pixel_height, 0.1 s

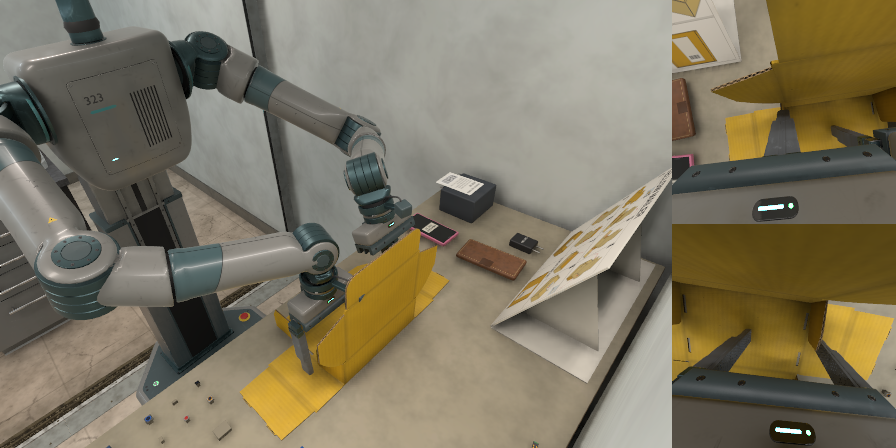R -64 700 521, 3 100 -3, -72 0 -70, 120. L 94 631 610, 26 93 -27, -72 0 -69, 0. Base. Camera 715, -5 60 80, 100 8 0

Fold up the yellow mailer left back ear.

R331350004499500499501 L415285109501500501500 B500500500
